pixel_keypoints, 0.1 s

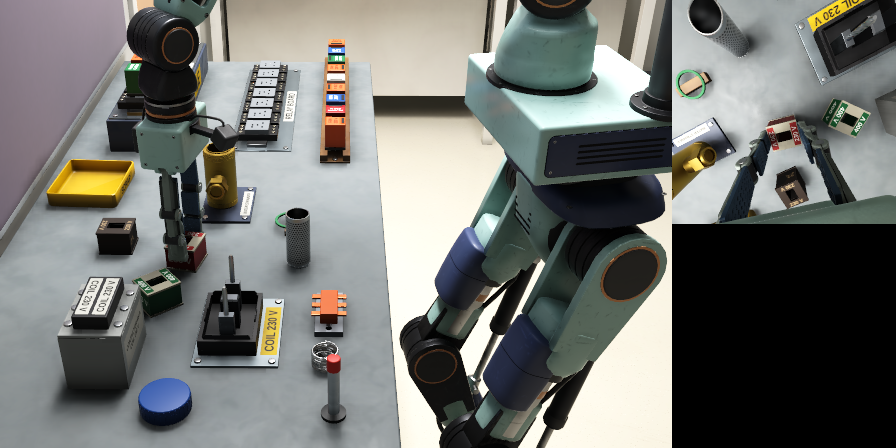R -208 15 1177, 1 86 52, -22 51 -83, 47. Base. Camera 1451, 0 -86 -51

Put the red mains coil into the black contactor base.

R341392497357493494342525500
